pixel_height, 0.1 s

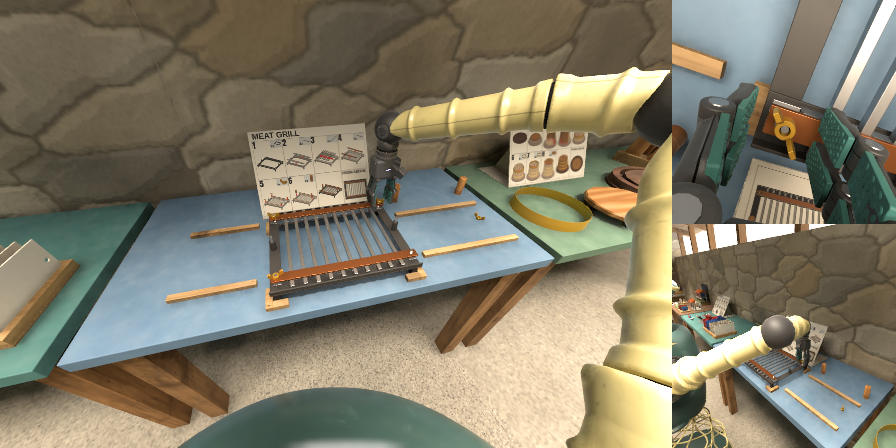R 151 433 647, 0 100 0, -96 0 -28, 50. Base. Head 0 41. Camera 523, 0 65 76, 100 0 0

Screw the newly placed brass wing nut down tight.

R379196089500450500500 B500500500 E499500
